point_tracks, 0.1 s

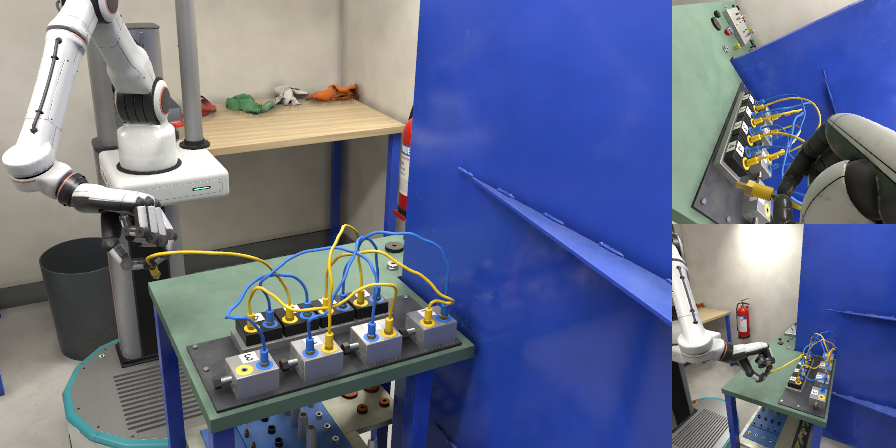R -347 83 1280, 38 92 -6, 92 -36 14, 0, tips 26 55 154, 26 74 157, 9 64 89, -15 61 79, -32 59 72. Base. Camera 787, 2 -91 -41
0: (129.1, 208.3, 1.287)
1: (146.7, 268.8, 1.278)
2: (156.8, 264.9, 1.281)
3: (0.026, 0.055, 0.154)
4: (0.026, 0.074, 0.157)
5: (0.009, 0.064, 0.089)
6: (-0.015, 0.061, 0.079)
7: (-0.032, 0.059, 0.072)
base: (0.000, 0.000, 0.000)

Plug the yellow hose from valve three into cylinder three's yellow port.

0: (123.0, 212.7, 1.270)
1: (139.9, 273.0, 1.246)
2: (150.6, 268.9, 1.251)
3: (0.029, 0.080, 0.140)
4: (0.033, 0.049, 0.140)
5: (0.009, 0.065, 0.088)
7: (-0.031, 0.059, 0.072)
